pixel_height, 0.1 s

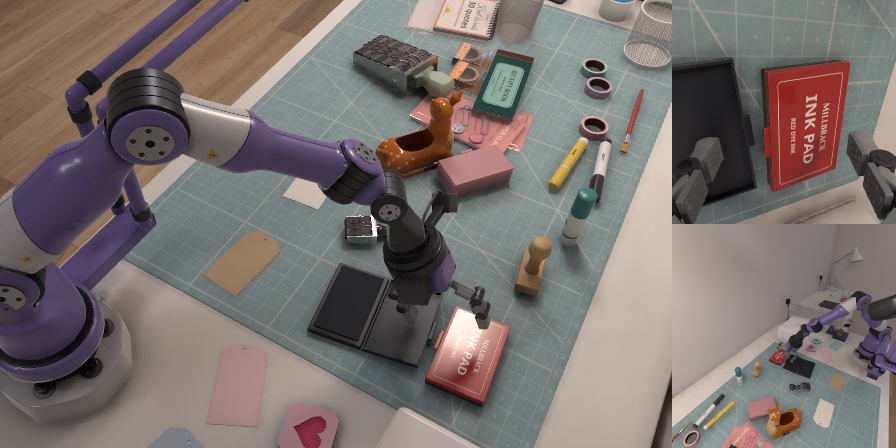R 139 673 401, 40 90 -16, 83 -43 -35, 82. Camera 715, 0 77 63, 100 0 0

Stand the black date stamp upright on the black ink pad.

R442296058513518504472
